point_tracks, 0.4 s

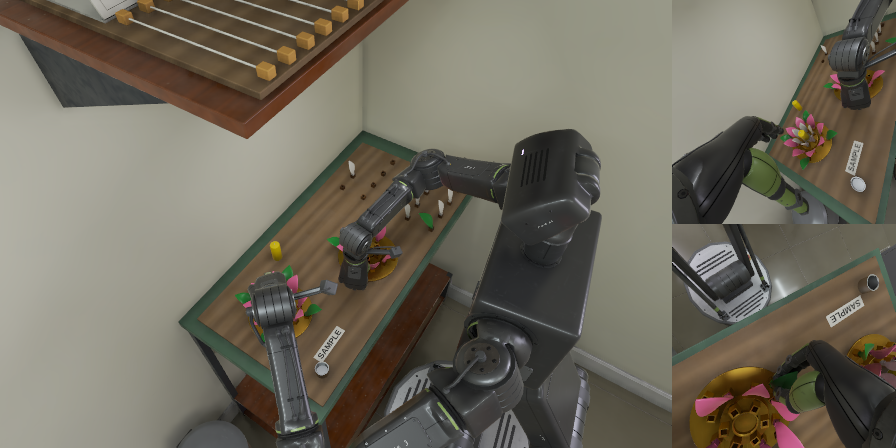R 76 140 1335, 14 -2 99, -14 99 4, 2, tips 15 36 124, 24 53 125, 6 53 125, -10 43 56, -22 42 51. L -113 179 996, 4 63 78, 31 73 -61, 96, tips 15 12 123, 21 -106 124, 4 -106 125, -13 -107 122, -28 -104 102. Base. Camera 1192, -4 -63 -78
0: (357.6, 277.3, 1.217)
1: (362.2, 267.9, 1.335)
2: (361.1, 275.6, 1.336)
3: (0.015, 0.036, 0.124)
4: (0.024, 0.053, 0.125)
5: (0.006, 0.053, 0.125)
6: (-0.010, 0.043, 0.056)
7: (-0.022, 0.042, 0.051)
10: (273.5, 276.6, 0.902)
11: (288.7, 330.5, 0.960)
12: (275.4, 284.8, 1.031)
13: (0.015, 0.012, 0.123)
14: (0.021, -0.106, 0.124)
15: (0.004, -0.106, 0.125)
16: (-0.013, -0.107, 0.122)
17: (-0.028, -0.104, 0.102)
base: (0.000, 0.000, 0.000)

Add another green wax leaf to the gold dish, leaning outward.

0: (357.6, 278.4, 1.222)
1: (362.1, 269.4, 1.340)
2: (361.1, 276.3, 1.341)
3: (0.015, 0.049, 0.120)
4: (0.023, 0.048, 0.123)
5: (0.006, 0.045, 0.122)
6: (-0.010, 0.042, 0.056)
7: (-0.021, 0.041, 0.052)
10: (273.6, 276.5, 0.902)
11: (288.7, 330.5, 0.960)
12: (275.4, 284.8, 1.031)
